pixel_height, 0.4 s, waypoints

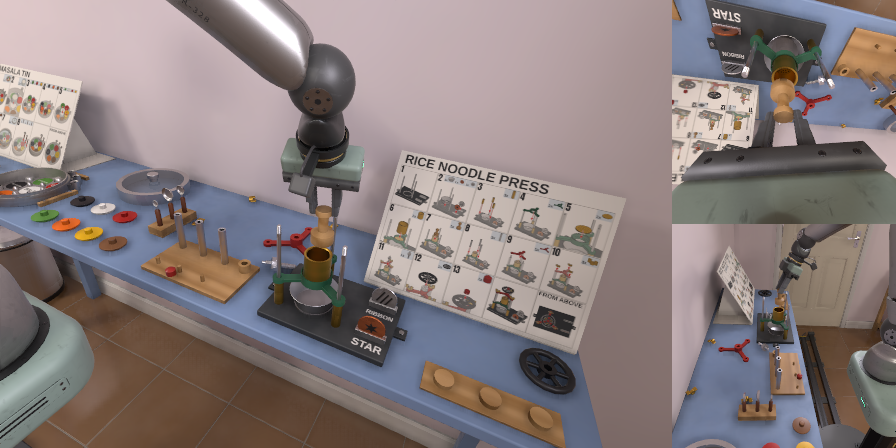R 5 263 492, 7 91 40, -99 1 15, 26. Base. Camera 490, 5 51 86, 100 -9 0

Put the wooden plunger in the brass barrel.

R320214210501498501475
